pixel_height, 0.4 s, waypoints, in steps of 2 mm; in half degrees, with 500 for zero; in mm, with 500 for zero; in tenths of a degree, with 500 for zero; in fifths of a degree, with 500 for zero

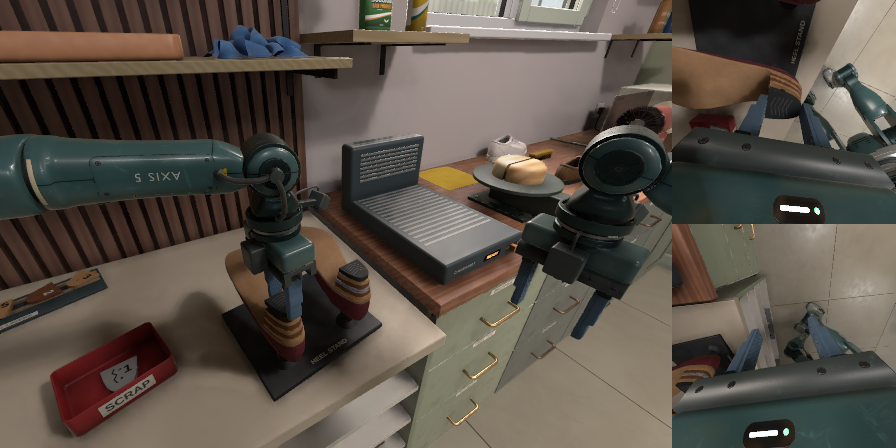R 286 306 296, -1 100 -1, 61 0 -79, 65. L -77 323 334, 0 100 -1, 62 0 -78, 45. Base. Head 0 30. Camera 1316, 0 50 87, 100 0 0

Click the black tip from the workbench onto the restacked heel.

R547309505 L284303492500500500492
